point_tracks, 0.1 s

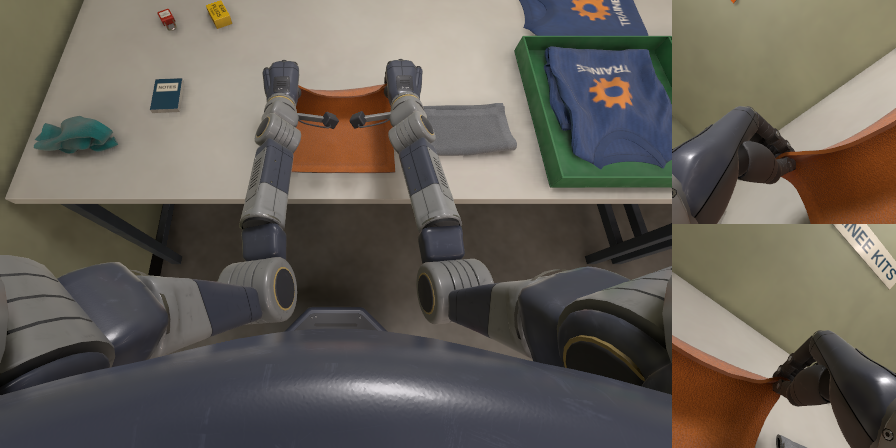R 129 -337 792, 0 -29 96, 0 -96 -29, 0, tips 15 40 125, 21 52 126, 4 51 125, -13 47 121, -28 49 109. L -102 -335 791, -2 -29 96, 2 96 29, 0, tips 14 -38 125, 20 -52 126, 2 -48 126, -13 -47 122, -28 -49 110. Base. Head 0 69. Camera 719, 0 -36 -93
0: (397.8, 75.7, 0.677)
1: (388.4, 87.2, 0.795)
2: (388.8, 78.2, 0.789)
3: (0.015, 0.040, 0.125)
4: (0.021, 0.052, 0.126)
5: (0.004, 0.051, 0.125)
6: (-0.013, 0.047, 0.121)
7: (-0.028, 0.049, 0.109)
10: (286.6, 76.8, 0.677)
11: (292.8, 87.9, 0.794)
12: (292.3, 78.9, 0.789)
13: (0.014, -0.038, 0.125)
14: (0.020, -0.052, 0.126)
15: (0.002, -0.048, 0.126)
16: (-0.013, -0.047, 0.122)
17: (-0.028, -0.049, 0.110)
base: (0.000, 0.000, 0.000)
head: (-0.001, 1.200)

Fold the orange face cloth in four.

0: (398.0, 77.2, 0.676)
1: (388.6, 88.5, 0.794)
2: (389.0, 79.4, 0.788)
3: (0.019, 0.071, 0.111)
4: (0.019, 0.033, 0.118)
5: (0.004, 0.044, 0.122)
6: (-0.013, 0.047, 0.122)
10: (286.2, 77.0, 0.675)
11: (292.4, 88.6, 0.792)
12: (292.0, 79.6, 0.787)
13: (0.019, -0.070, 0.110)
14: (0.019, -0.034, 0.118)
15: (0.004, -0.039, 0.121)
16: (-0.013, -0.048, 0.122)
